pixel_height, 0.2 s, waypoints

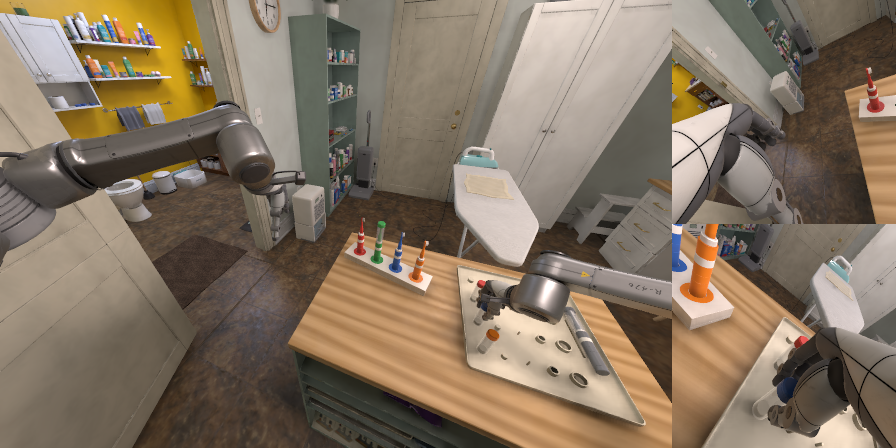R 445 595 404, 1 100 2, 34 -2 94, 22, tips 15 30 134, 26 68 136, 7 69 135, -11 44 71. L -143 326 485, 0 100 0, 8 0 -100, 104, tips 9 10 133, 25 -112 135, 6 -113 135, -11 -113 131. Base. Camera 664, 0 57 82, 100 0 0

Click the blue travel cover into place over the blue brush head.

R484309071500500500483t501512496i499496498m500494498r500500497 B500500500
